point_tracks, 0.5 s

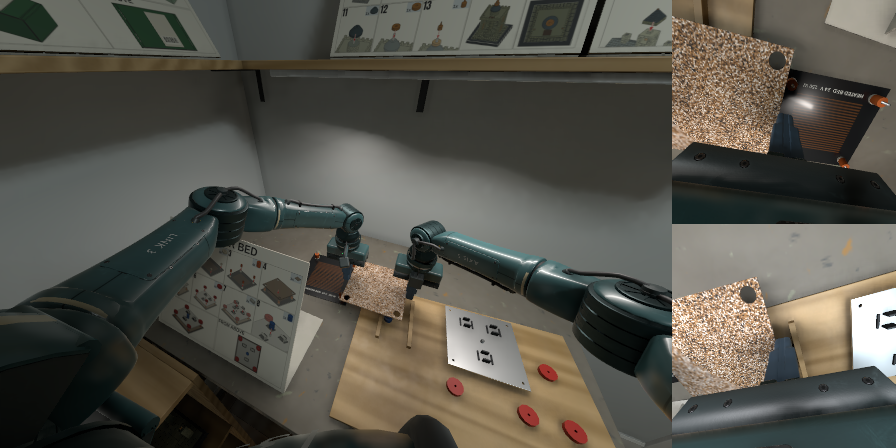R 208 197 630, 0 81 58, 93 22 -30, 0. L 34 157 688, 1 83 56, -93 -20 31, 0. Base. Camera 590, 0 -82 -58
0: (418.5, 262.7, 0.561)
1: (405.4, 291.9, 0.633)
2: (412.7, 294.2, 0.627)
10: (346.9, 243.9, 0.620)
11: (343.1, 273.3, 0.691)
12: (349.3, 275.0, 0.685)
base: (0.000, 0.000, 0.000)

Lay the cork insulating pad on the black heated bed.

0: (416.8, 262.2, 0.560)
1: (403.1, 291.2, 0.633)
2: (410.3, 293.6, 0.628)
10: (348.3, 244.0, 0.618)
11: (345.1, 273.6, 0.689)
12: (351.3, 275.3, 0.682)
base: (0.029, 0.065, 0.038)
